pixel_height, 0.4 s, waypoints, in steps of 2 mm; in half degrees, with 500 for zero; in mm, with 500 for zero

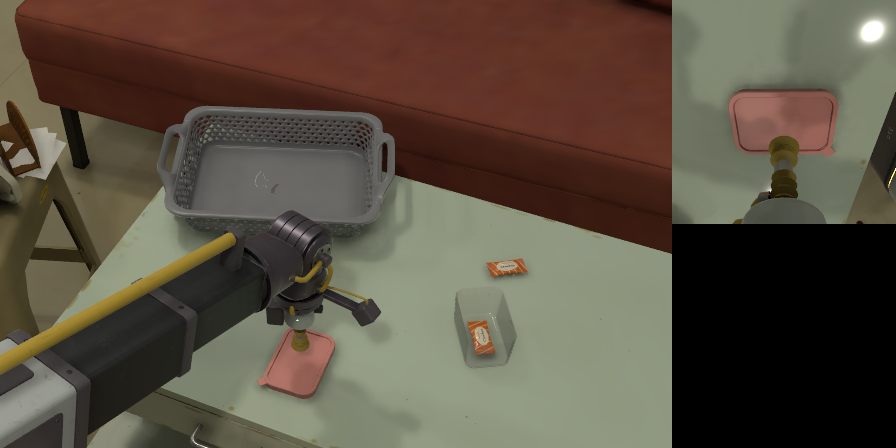R -32 1030 783, 0 100 -1, -11 -1 -99, 0. Camera 1504, 1 71 70, 100 -2 0

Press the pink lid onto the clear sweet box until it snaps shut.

R300359219500500500500
